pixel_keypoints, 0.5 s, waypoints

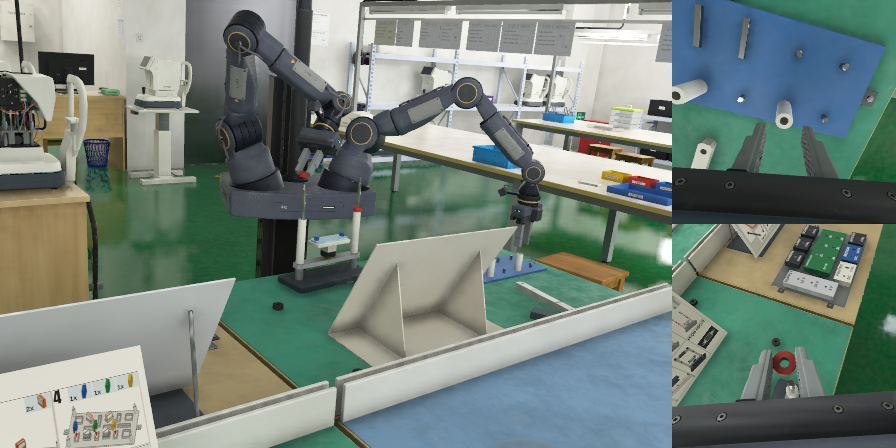R -82 -141 1666, -38 82 -43, -89 -19 42, 23. L 583 55 2002, -7 96 26, 71 -13 69, 37. Base. Camera 1389, 7 -96 -26

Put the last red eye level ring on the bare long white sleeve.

R487377512472429516466427510 L689469500 B500500500
